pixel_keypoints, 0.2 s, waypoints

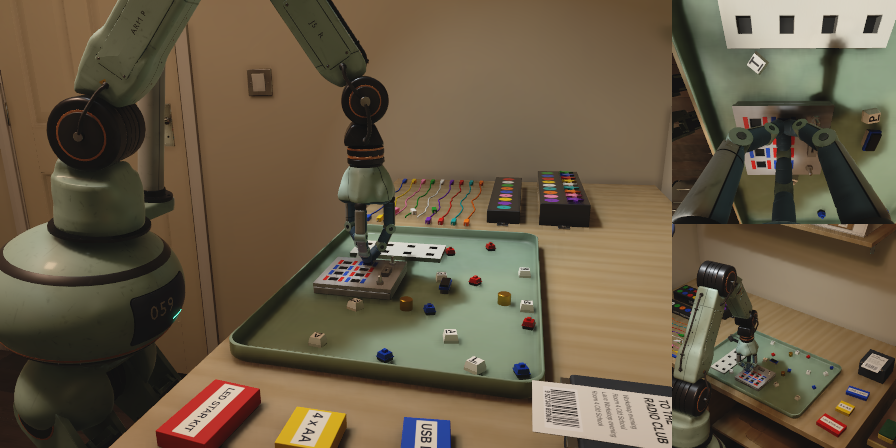R 54 47 960, 4 96 27, 67 18 -73, 0, tips 0 -6 147, 5 3 147, -7 4 147. Base. Camera 352, -4 -96 -27

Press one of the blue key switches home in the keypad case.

R529441501526543501534547501t500507496i490495495m509495495 B500500500
